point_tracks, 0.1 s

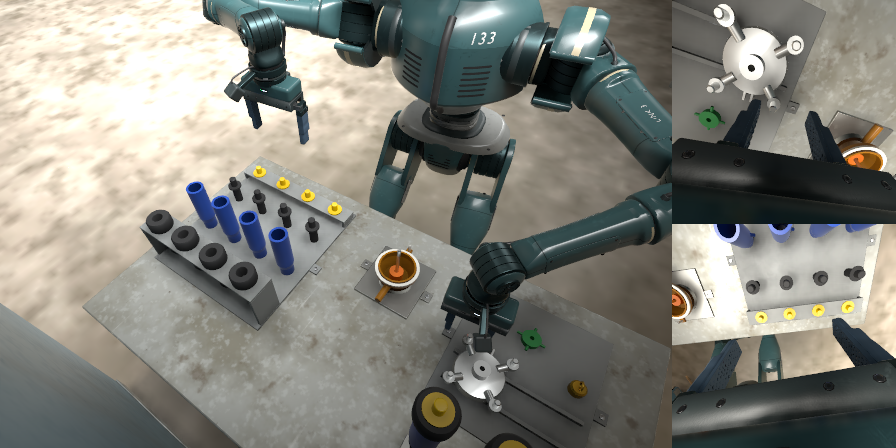R -119 -201 835, 5 63 78, -88 -35 34, 110. L 243 197 731, 4 64 77, -88 -34 33, 54. Base. Camera 1537, -5 -64 -77
0: (269.1, 76.8, 0.742)
1: (305.1, 136.9, 0.813)
2: (254.5, 120.6, 0.857)
10: (481.2, 297.1, 0.639)
11: (446.2, 320.5, 0.743)
12: (485.8, 337.6, 0.718)
base: (0.000, 0.000, 0.000)

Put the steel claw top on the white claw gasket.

0: (269.1, 76.8, 0.742)
1: (305.1, 136.9, 0.813)
2: (254.6, 120.6, 0.857)
10: (500.0, 320.2, 0.619)
11: (462.2, 339.8, 0.725)
12: (502.3, 361.4, 0.696)
